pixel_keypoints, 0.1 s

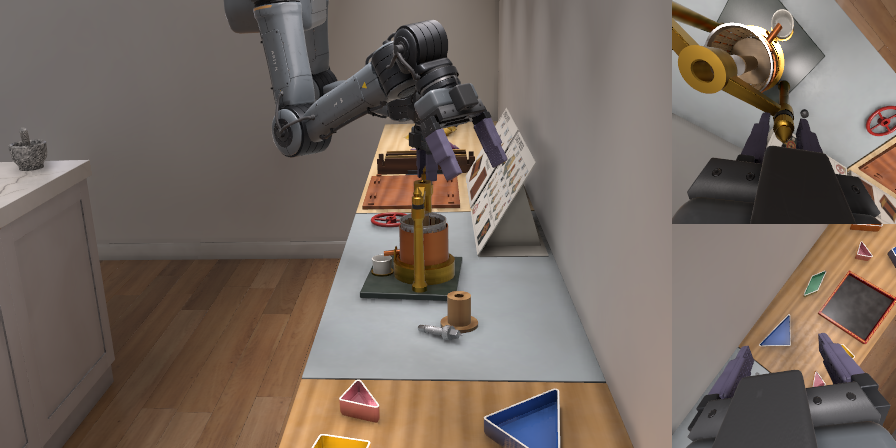R 213 -93 1180, 38 91 -15, -78 23 -58, 94. L 238 -129 2007, 4 95 30, -34 -27 90, 40. Base. Camera 758, -5 -95 -30

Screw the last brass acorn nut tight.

L589357500587424491592426509 B500500500
